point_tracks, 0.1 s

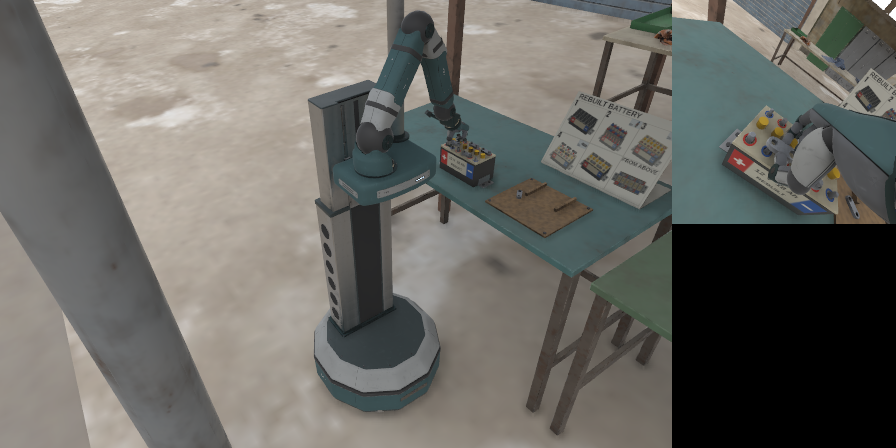R 473 -311 1900, 0 70 71, 84 -38 38, 6, tips 18 32 106, 18 61 108, 6 44 65. Base. Camera 1919, -9 -79 -61
0: (460.0, 118.2, 1.815)
1: (452.1, 145.3, 1.895)
2: (456.9, 143.2, 1.905)
3: (0.018, 0.032, 0.106)
4: (0.018, 0.061, 0.108)
5: (0.006, 0.044, 0.065)
base: (0.000, 0.000, 0.000)

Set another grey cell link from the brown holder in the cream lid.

0: (460.0, 119.8, 1.817)
1: (452.7, 146.6, 1.899)
2: (456.5, 145.0, 1.906)
3: (0.018, 0.033, 0.105)
4: (0.019, 0.057, 0.106)
